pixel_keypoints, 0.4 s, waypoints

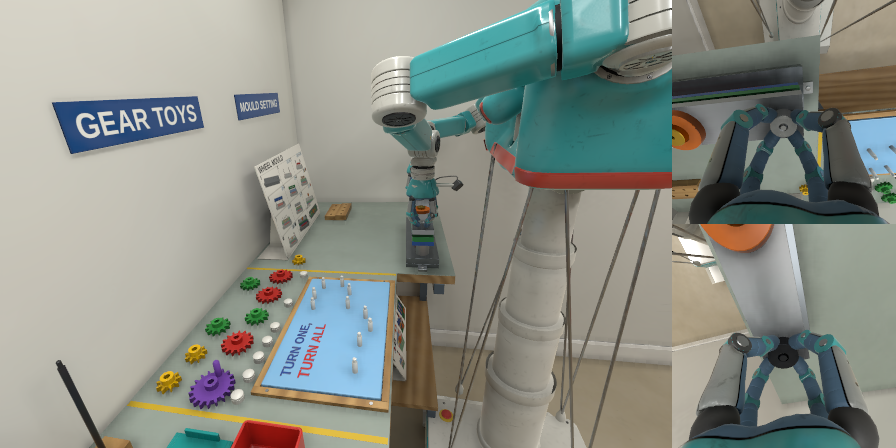R 288 -100 1128, 6 93 36, -33 -33 89, 25, tips 0 -16 121, 16 0 122, 0 22 123, -23 0 123. L 240 -6 906, 8 92 38, 45 30 -84, 20, tips 0 19 122, 19 0 123, 0 -15 122, -15 0 122. Base. Camera 477, -7 -92 -37

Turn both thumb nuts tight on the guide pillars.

R583404503584457508580453498t499518489i472505480m496462472r539504472 L586432499586497505584492493t500475484i462501472m500530477r530501479 B500500499
